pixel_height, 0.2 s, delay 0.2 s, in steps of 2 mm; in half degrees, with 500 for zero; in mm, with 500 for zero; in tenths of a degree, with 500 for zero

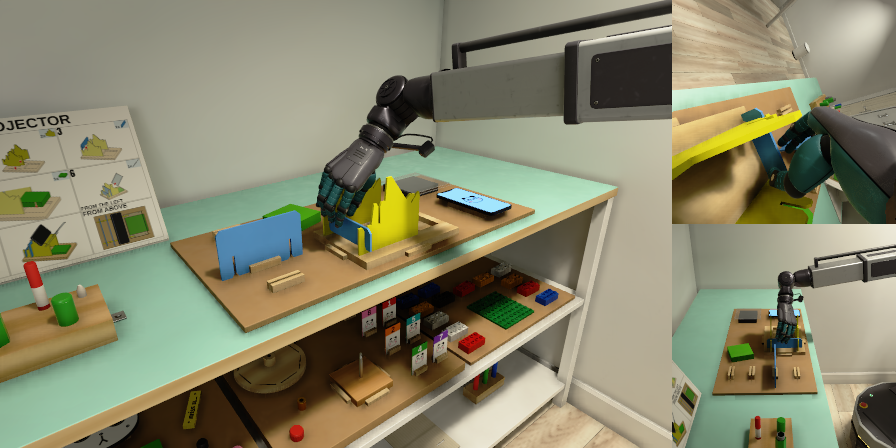R 7 304 756, -27 94 21, -57 2 -82, 32, tips 15 24 122, 21 72 123, 4 71 123, -13 72 119, -27 73 108. Base. Camera 1147, -1 39 92, 100 3 0

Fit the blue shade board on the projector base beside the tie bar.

R335192444503524501499t500500500i500499500m500500500r500500500l500500500
